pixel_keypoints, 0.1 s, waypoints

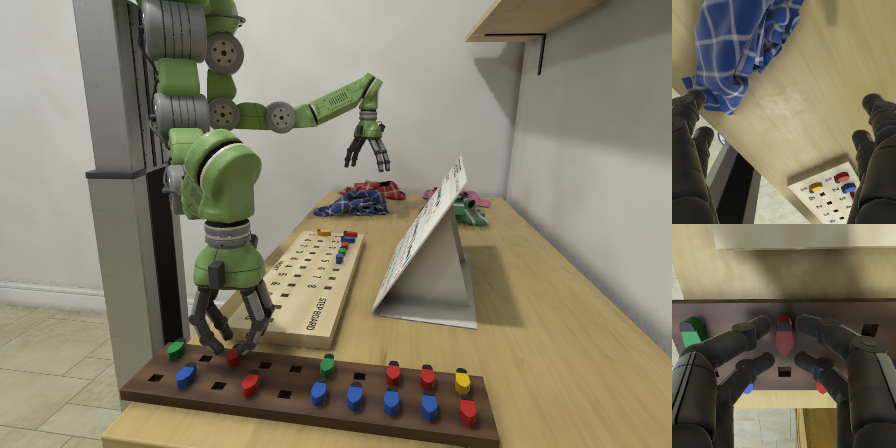R -148 168 611, -1 96 28, 99 6 -14, 19, tips 18 -18 147, 18 18 146, -18 17 146, -18 -17 147. L 104 -199 1430, -1 96 27, 73 19 -65, 126, tips 18 74 147, 18 -74 147, -18 -74 147, -18 74 147. Base. Camera 379, 1 -96 -27

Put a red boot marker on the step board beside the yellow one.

R393560497384673495412678494i500500500m500499500r500500500 L531358501547415501513409501 B500500500
